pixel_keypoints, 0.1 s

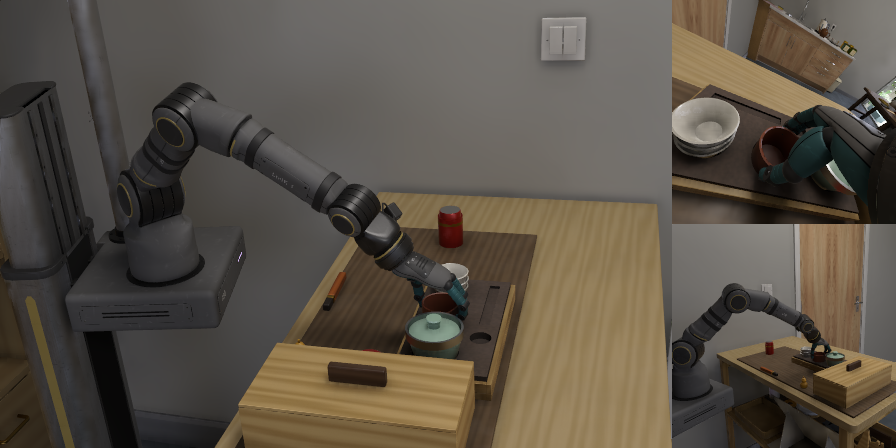R 167 131 1345, 25 75 62, 82 18 -54, 53, tips 13 5 104, 18 71 105, 4 72 105. Base. Camera 767, -8 -90 -42

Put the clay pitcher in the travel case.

R591540500583614501626631499t500498500i500502500m500502500 B500500500
